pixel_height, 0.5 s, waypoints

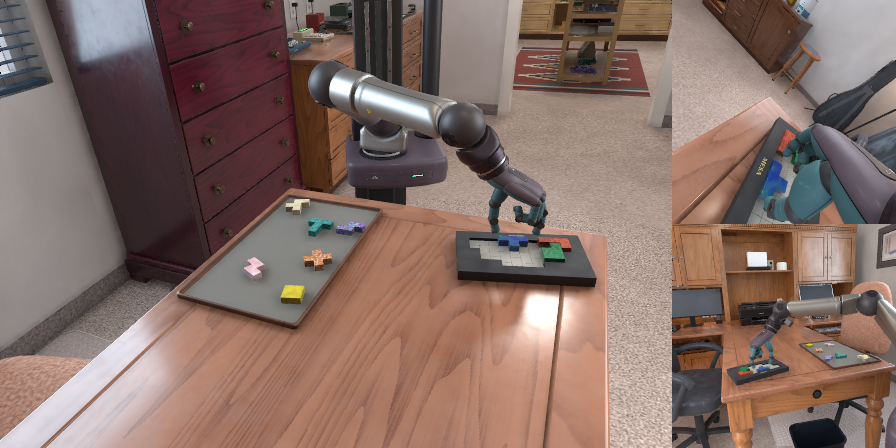R 312 497 812, 0 100 0, 98 0 -18, 39, tips 15 10 124, 15 83 125, 6 43 74, -10 40 66, -22 40 59. Camera 550, -3 50 87, 100 6 0

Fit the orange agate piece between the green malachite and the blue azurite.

R422231059500567500511t500493500i500507500m500500500r500500500l500499501
